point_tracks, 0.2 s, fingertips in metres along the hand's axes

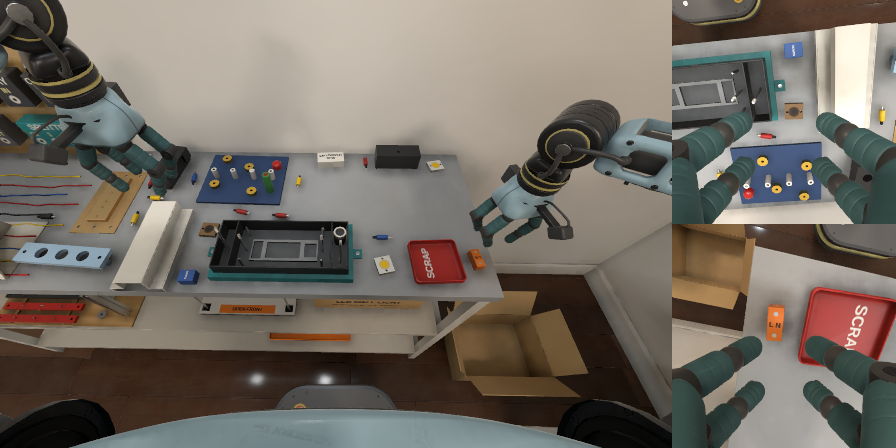R 304 14 530, 0 58 82, -98 16 -12, 28, tips 19 -22 131, 19 22 131, -19 22 131, -19 -22 131. L -293 -72 427, -1 57 82, -99 -10 6, 43, tips 19 29 131, 19 -29 131, -19 -29 131, -19 29 131. Base. Head 0 55. Camera 1367, 0 -57 -82
0: (530.1, 187.8, 0.432)
1: (505.3, 228.4, 0.533)
2: (482.3, 232.6, 0.527)
3 thumb: (0.019, -0.022, 0.131)
4 index: (0.019, 0.022, 0.131)
5 middle: (-0.019, 0.022, 0.131)
6 ring: (-0.019, -0.022, 0.131)
10: (88.4, 104.4, 0.328)
11: (125.6, 174.5, 0.429)
12: (164.1, 178.2, 0.425)
13 thumb: (0.019, 0.029, 0.131)
14 index: (0.019, -0.029, 0.131)
15 middle: (-0.019, -0.029, 0.131)
16 ring: (-0.019, 0.029, 0.131)
base: (0.000, 0.000, 0.000)
head: (0.001, 0.961)

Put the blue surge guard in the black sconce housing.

0: (519.7, 208.3, 0.471)
1: (499.5, 243.1, 0.571)
2: (476.6, 245.1, 0.569)
3 thumb: (0.019, -0.023, 0.131)
4 index: (0.019, 0.023, 0.131)
5 middle: (-0.019, 0.023, 0.131)
10: (109.0, 156.6, 0.375)
11: (138.2, 209.7, 0.475)
12: (174.1, 211.6, 0.472)
13 thumb: (0.019, 0.030, 0.131)
14 index: (0.019, -0.030, 0.131)
15 middle: (-0.019, -0.030, 0.131)
16 ring: (-0.019, 0.030, 0.131)
